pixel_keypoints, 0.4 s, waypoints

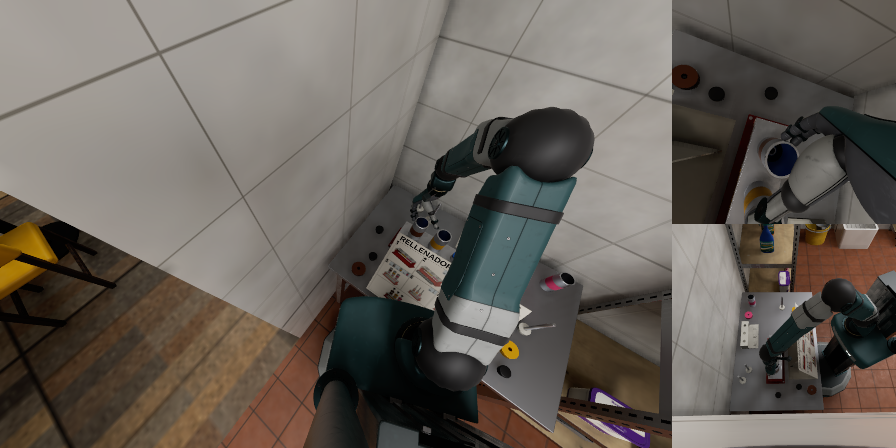R 324 -10 816, 27 87 41, -35 -31 88, 93, tips 15 -6 124, 24 100 125, 6 103 125. Base. Camera 931, 0 -51 -86

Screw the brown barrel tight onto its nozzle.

R601449501585500511586488494t500501499i500500500m499490501 B500500500
